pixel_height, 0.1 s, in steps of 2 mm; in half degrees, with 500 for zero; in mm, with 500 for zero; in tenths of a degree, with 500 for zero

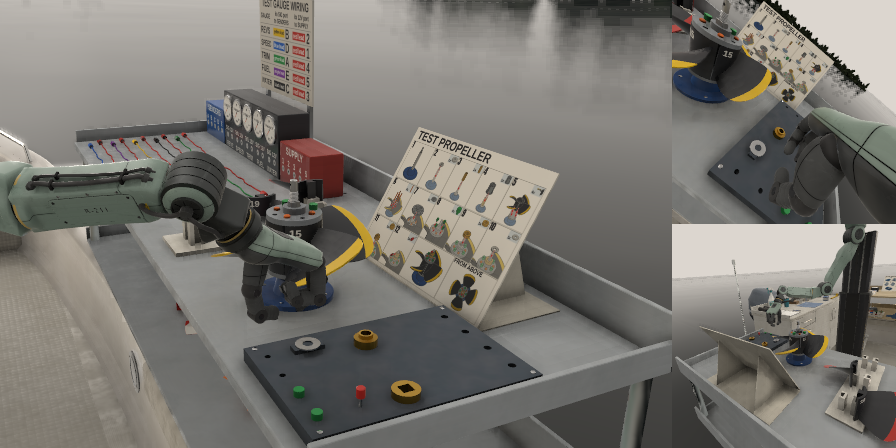R -63 476 955, 6 100 5, 85 -8 53, 13, tips 22 34 129, 23 79 131, 8 53 90, -13 48 79. Base. Camera 1466, 0 33 94, 100 -1 0

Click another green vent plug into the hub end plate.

R292335488499518500499t501500500i500500500m500500500r500500500 B500500500
